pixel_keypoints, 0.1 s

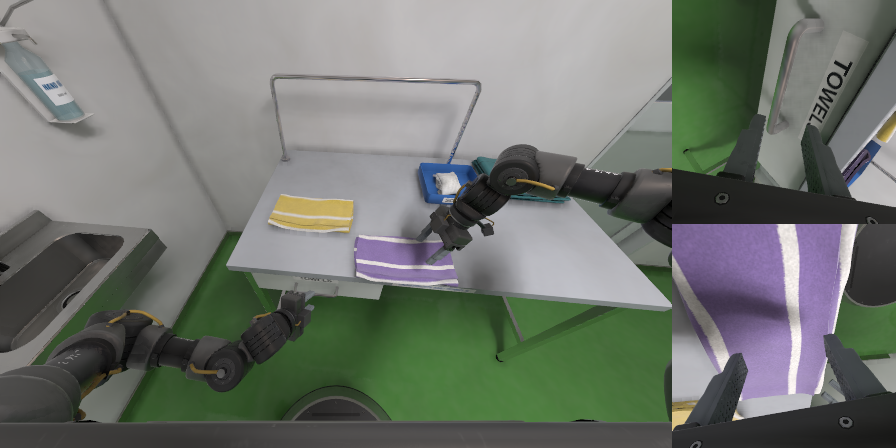R 258 71 641, -37 66 66, 8 73 -68, 70. L -78 231 673, 36 -7 93, 6 -99 -10, 34. Base. Head 0 47. Camera 1402, 0 -68 -73

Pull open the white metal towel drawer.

R619494500 L451646541472601530472625537 B500500500 E499500
